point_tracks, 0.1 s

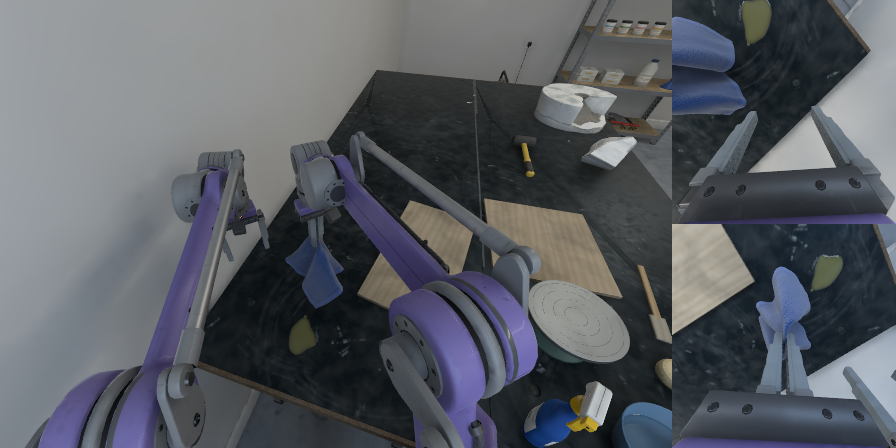R -49 43 738, 0 71 70, -89 32 -33, 5. L -220 64 725, 0 71 70, -89 32 -33, 80. Camera 767, 0 -71 -70
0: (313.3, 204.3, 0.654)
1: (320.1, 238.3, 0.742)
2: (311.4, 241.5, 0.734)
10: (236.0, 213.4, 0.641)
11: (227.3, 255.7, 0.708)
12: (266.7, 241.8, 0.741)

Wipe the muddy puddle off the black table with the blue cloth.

0: (313.3, 204.0, 0.655)
1: (319.3, 238.4, 0.742)
2: (312.2, 241.0, 0.736)
10: (236.0, 213.5, 0.641)
11: (227.4, 255.8, 0.708)
12: (266.7, 241.9, 0.741)
